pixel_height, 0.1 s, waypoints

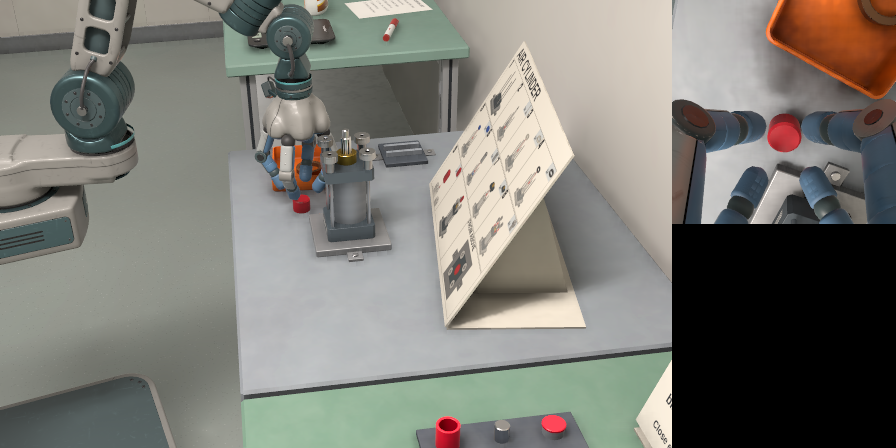R -89 712 1362, 0 100 0, 97 0 -26, 43, tips 0 -31 158, 31 0 157, 0 31 157, -31 0 157. Base. Camera 767, -2 51 86, 100 4 0

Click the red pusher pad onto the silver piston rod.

R299182051500499499501t500500500i500500500m500500500r500500500
